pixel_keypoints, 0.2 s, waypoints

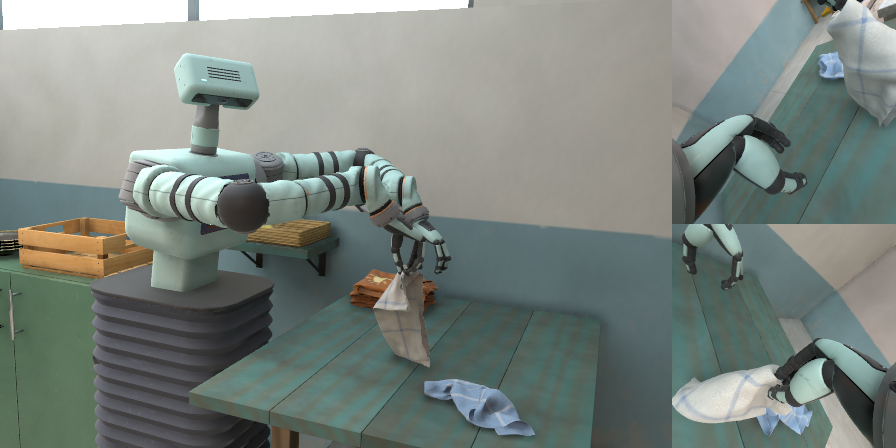R 149 94 1311, -3 99 16, 100 2 7, 1, tips 11 28 105, 18 42 105, 3 40 105. L 227 105 1526, -3 99 16, -74 -12 66, 40, tips 13 -13 104, 18 -65 106, 4 -66 105. Base. Camera 1324, 3 -99 -16

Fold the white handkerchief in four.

R569461498563546498570546498t502512497i499494498m501497498 L594490500580560502603566498t500500500i500500500m500500499 B500500500
